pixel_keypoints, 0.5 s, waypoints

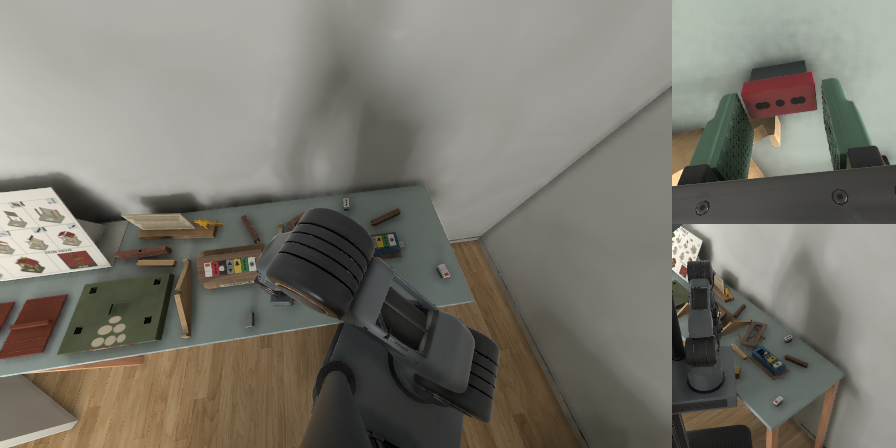R -151 223 717, 1 50 87, 1 87 -50, 50. Base. Head 24 61. Camera 775, 0 -49 -87

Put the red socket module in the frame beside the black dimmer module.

R445588509453596494452610522 B500500500
